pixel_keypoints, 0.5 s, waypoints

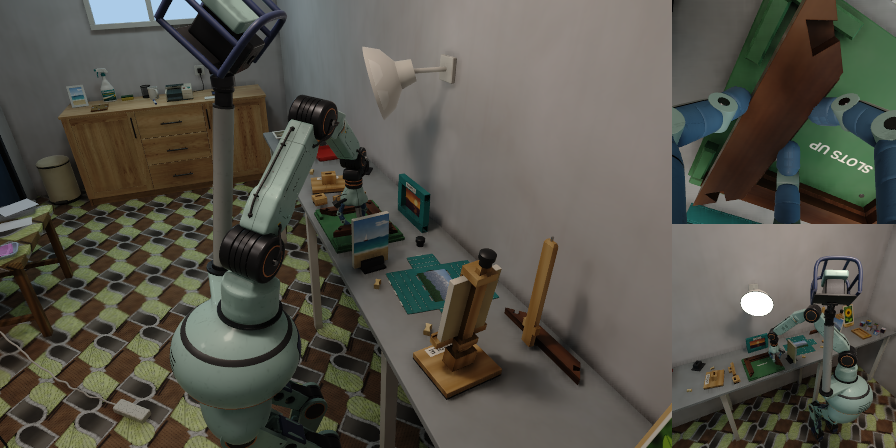R 67 2 1569, 4 88 47, -29 -44 85, 40, tips 0 -33 147, 20 16 145, -20 16 144. Base. Camera 1655, -4 -87 -49

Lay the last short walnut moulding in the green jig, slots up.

R525458506525507510521499502t500512496i496493498m503493498 B500500500
